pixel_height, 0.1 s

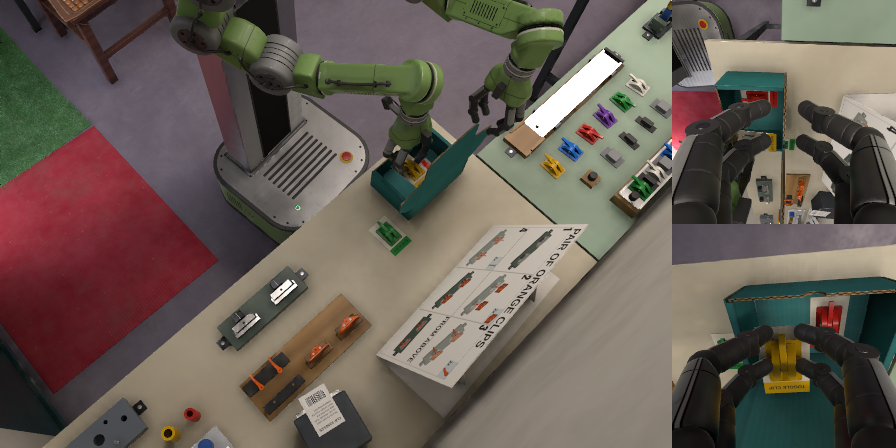R 171 1254 673, 0 99 -14, 76 9 64, 18, tips 18 -17 147, 18 17 146, -18 17 147, -18 -18 147. L 340 1152 715, -15 98 -14, 69 0 -72, 23, tips 19 20 146, 18 -19 147, -18 -20 147, -18 20 146. Base. Camera 1364, 1 93 38, 100 -1 0

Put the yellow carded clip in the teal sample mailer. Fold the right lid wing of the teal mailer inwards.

R405159108500500500501t500500500i500500500m500484494r500516494 L488119212500500500501t500500500i500500500m500500500r500500500 B500500500
